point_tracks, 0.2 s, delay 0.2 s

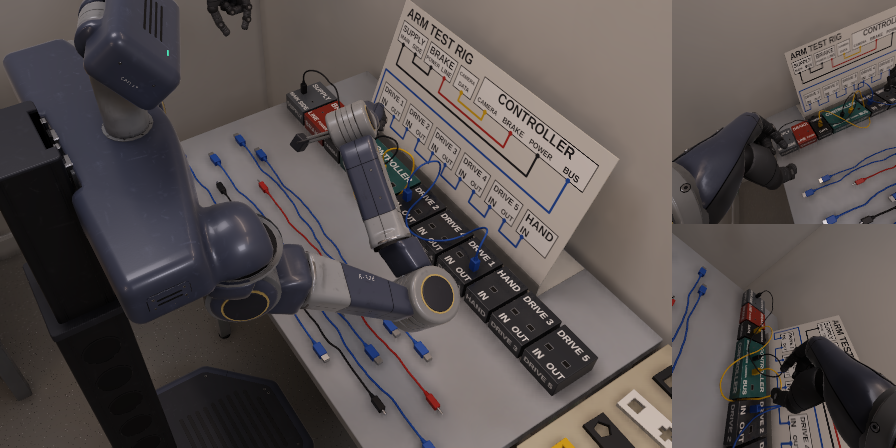R 61 -153 1358, 30 47 83, -11 -84 52, 15, tips 15 26 124, 16 69 125, 6 43 74, -10 40 66, -21 39 59. L -211 -412 1448, 18 84 51, -85 39 -35, 14, tips 15 -26 124, 15 -68 125, 7 -43 74, -10 -40 66, -21 -39 59. Base. Camera 1117, 0 -67 -74
0: (348.4, 107.1, 1.259)
1: (367.3, 151.7, 1.349)
2: (364.9, 137.7, 1.367)
3: (0.015, 0.026, 0.124)
4: (0.016, 0.069, 0.125)
5: (0.006, 0.043, 0.074)
6: (-0.010, 0.040, 0.066)
7: (-0.021, 0.039, 0.059)
10: (218.8, -33.9, 1.387)
11: (226.5, 27.9, 1.442)
12: (241.4, 23.0, 1.454)
13: (0.015, -0.026, 0.124)
14: (0.015, -0.068, 0.125)
15: (0.007, -0.043, 0.074)
16: (-0.010, -0.040, 0.066)
17: (-0.021, -0.039, 0.059)
base: (0.000, 0.000, 0.000)

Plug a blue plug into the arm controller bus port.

0: (327.8, 89.5, 1.283)
1: (335.0, 138.6, 1.374)
2: (337.5, 125.0, 1.392)
4: (0.015, 0.068, 0.125)
10: (218.8, -33.8, 1.387)
11: (226.5, 27.9, 1.442)
12: (241.3, 23.1, 1.454)
17: (-0.021, -0.039, 0.060)
